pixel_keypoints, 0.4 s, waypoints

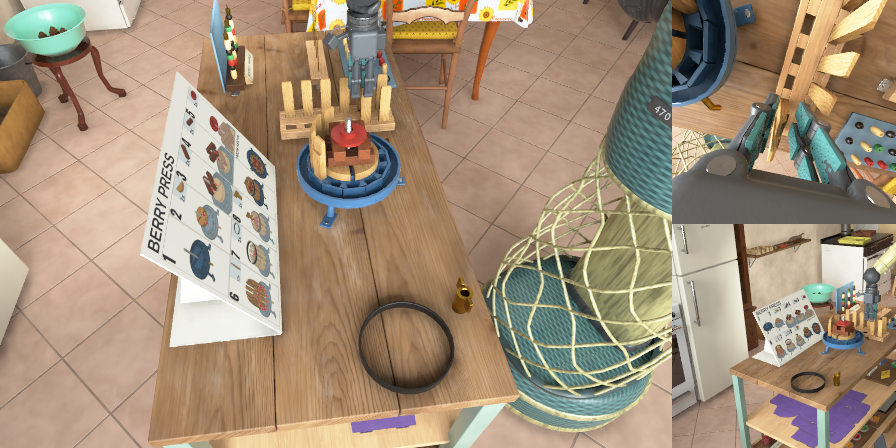R 57 -320 1043, 2 63 77, -12 -77 63, 25. Base. Camera 726, -1 -64 -77

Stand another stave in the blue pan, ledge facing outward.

R525223505525305505522288505 B500500500
